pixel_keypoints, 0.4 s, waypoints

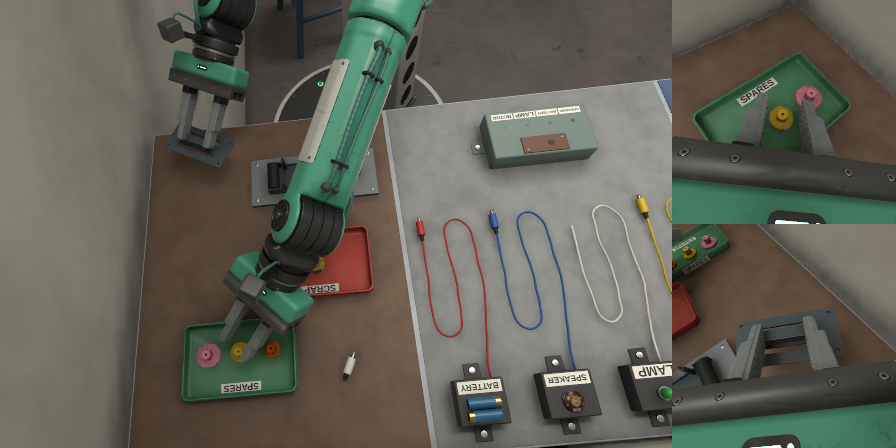R -226 -143 717, -28 93 25, -92 -34 21, 39. L -137 167 622, -49 80 34, -75 -59 30, 32. Base. Camera 691, -7 -37 -93

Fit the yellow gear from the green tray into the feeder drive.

R377256500373375502348361499 L438594546392672540411698547 B500500500
